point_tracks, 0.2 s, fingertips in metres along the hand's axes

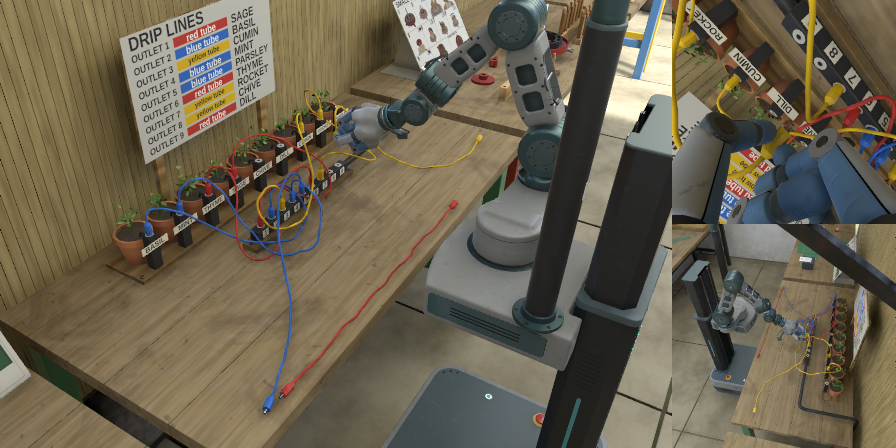R 3 -216 1602, -71 18 68, -51 53 -67, 4, tips 0 -23 159, -17 0 123, 0 0 148, 23 0 94. Base. Camera 916, -1 -82 -58
0: (371.8, 123.3, 1.521)
1: (338.6, 135.0, 1.610)
2: (333.7, 139.2, 1.594)
3 thumb: (0.000, -0.023, 0.159)
4 index: (-0.017, 0.000, 0.123)
5 middle: (0.000, 0.000, 0.148)
6 ring: (0.023, 0.000, 0.094)
base: (0.000, 0.000, 0.000)

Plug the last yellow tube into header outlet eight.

0: (371.8, 123.4, 1.538)
1: (336.2, 132.9, 1.622)
2: (332.6, 136.7, 1.609)
3 thumb: (0.000, -0.007, 0.151)
4 index: (-0.024, 0.000, 0.113)
5 middle: (0.000, -0.011, 0.139)
6 ring: (0.024, 0.000, 0.098)
